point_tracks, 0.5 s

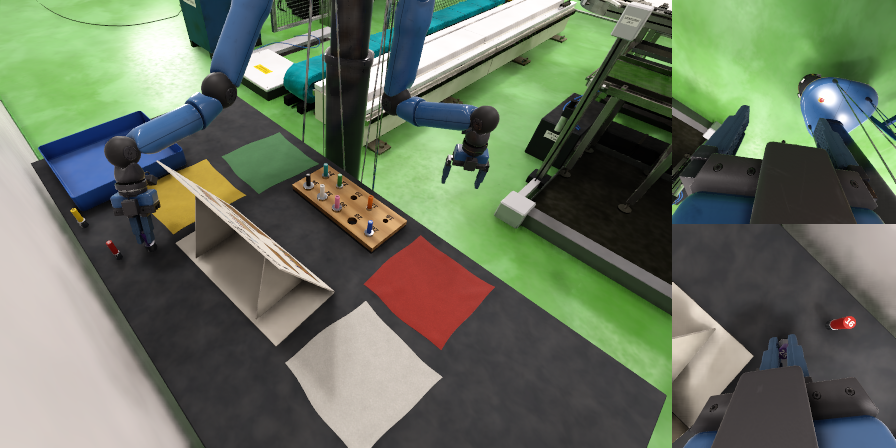R -498 36 931, 4 93 37, -99 9 -12, 13. L 401 -139 1147, -3 66 75, -98 -17 11, 94. Base. Camera 786, 3 -66 -75
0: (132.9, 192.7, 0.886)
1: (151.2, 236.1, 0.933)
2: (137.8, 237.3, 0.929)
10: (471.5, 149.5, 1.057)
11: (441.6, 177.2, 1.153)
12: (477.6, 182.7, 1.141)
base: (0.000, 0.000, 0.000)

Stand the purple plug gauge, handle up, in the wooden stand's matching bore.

0: (128.8, 176.2, 0.875)
1: (144.9, 221.2, 0.921)
2: (136.8, 221.9, 0.919)
10: (471.4, 149.4, 1.057)
11: (441.6, 177.1, 1.153)
12: (477.6, 182.7, 1.141)
